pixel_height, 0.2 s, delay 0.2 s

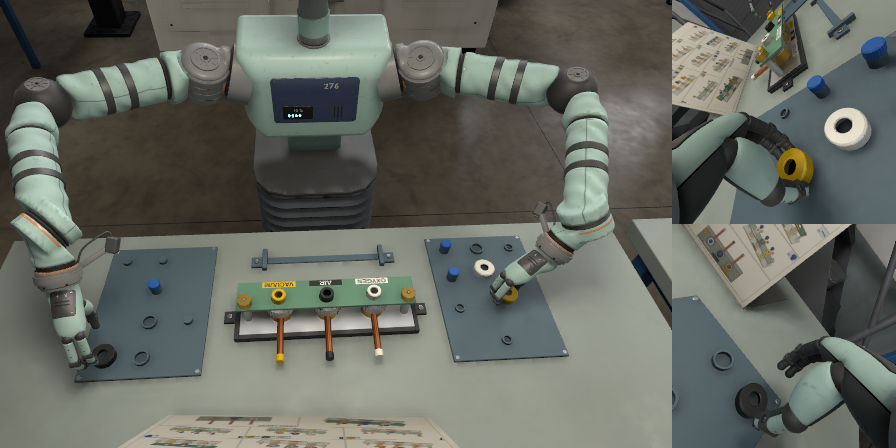R -383 704 350, 0 100 0, 20 0 -98, 53, tips 13 6 104, 20 72 106, 5 73 105. L 345 746 483, 0 100 0, 86 0 51, 32, tips 13 -14 104, 20 -59 105, 5 -59 105. Base. Camera 771, 2 75 66, 100 -2 0

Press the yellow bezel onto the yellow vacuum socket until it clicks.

R091341067500500500499t500500500i500501500m500500500 L506272091500500500485t503469491i498515495m500514495 B500500500
